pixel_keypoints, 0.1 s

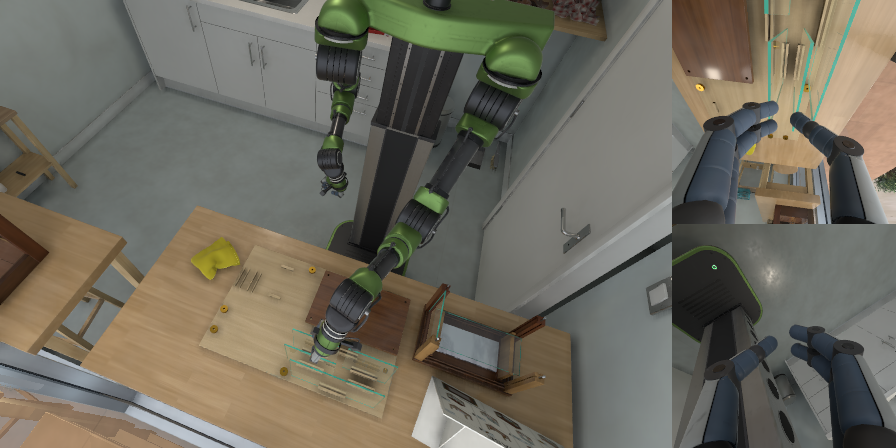R -22 -144 1468, -22 17 96, -71 -70 -4, 13, tips 0 -16 146, 12 14 147, -12 15 146. L -50 316 935, -27 41 87, -34 81 -48, 13, tips 0 16 146, 12 -15 146, -12 -14 146. Base. Camera 2038, 6 -55 -83

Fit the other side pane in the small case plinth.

R500435500497450500491442500t500500500i500500500m500501500 L488677505472698497478676504t500500499i500500500m500500500 B500500500
